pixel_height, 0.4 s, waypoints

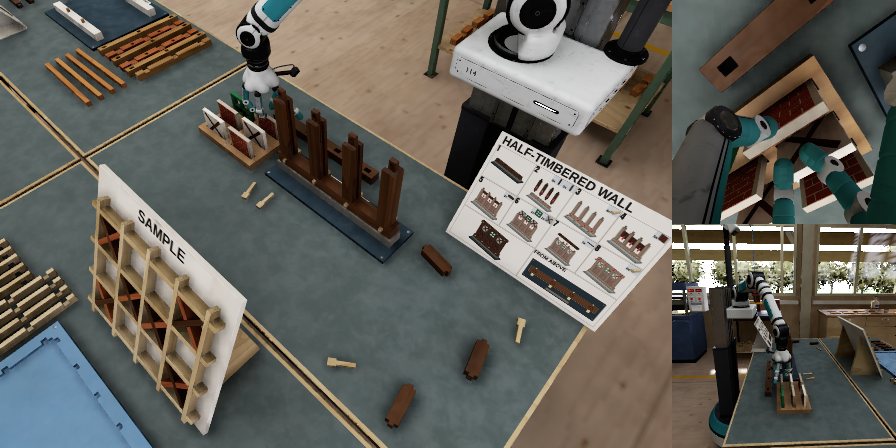R -220 891 1082, 0 100 0, -69 -1 -72, 28, tips 0 -22 146, 113 -37 129, 13 18 147, -13 18 146, -113 -36 129. Base. Camera 1007, -1 81 59, 100 1 0

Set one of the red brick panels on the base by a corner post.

R266117080500500500499t500500500i499500500m500501500r500500500l500500500 B500500500
